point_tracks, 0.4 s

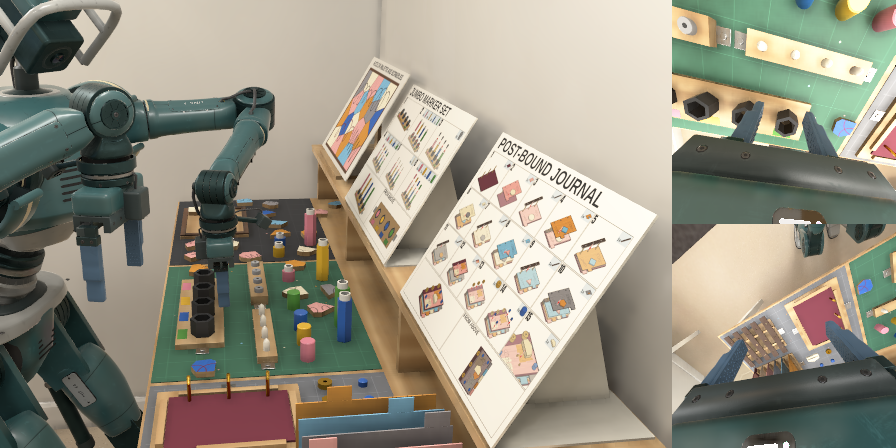R -281 63 943, -1 95 31, 12 -30 94, 110. L -212 131 1391, 2 94 33, 15 32 -93, 55. Base. Camera 652, 2 -95 -31
0: (107.7, 181.4, 0.905)
1: (93.7, 292.2, 0.881)
2: (135.1, 254.7, 1.004)
10: (218.4, 232.5, 1.352)
11: (223.1, 300.6, 1.356)
12: (222.6, 284.2, 1.426)
base: (0.000, 0.000, 0.000)

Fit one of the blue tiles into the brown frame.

0: (107.2, 181.6, 0.906)
1: (93.3, 292.5, 0.881)
2: (134.7, 254.8, 1.004)
10: (209.8, 251.9, 1.258)
11: (213.2, 325.3, 1.260)
12: (213.2, 306.8, 1.331)
